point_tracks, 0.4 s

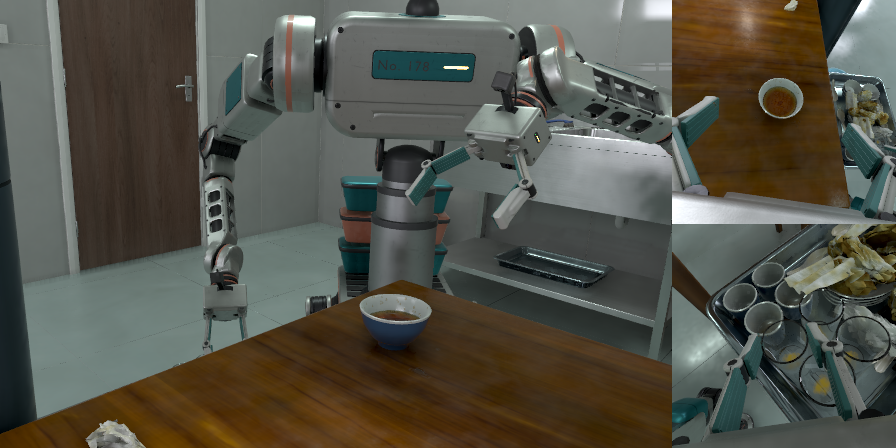R -233 299 1212, 14 80 -58, -98 2 -22, 56. L 157 -17 776, -60 75 -26, -61 -22 76, 144. Camera 1093, 3 -97 -25
0: (224.4, 312.2, 1.281)
1: (244.1, 361.2, 1.220)
2: (207.8, 363.7, 1.204)
10: (495.6, 147.6, 0.808)
11: (407.3, 199.1, 0.839)
12: (499.0, 223.5, 0.714)

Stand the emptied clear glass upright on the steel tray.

0: (224.6, 313.4, 1.282)
1: (241.9, 362.5, 1.221)
2: (210.4, 364.7, 1.206)
10: (495.6, 147.6, 0.808)
11: (407.3, 199.2, 0.839)
12: (499.0, 223.6, 0.714)
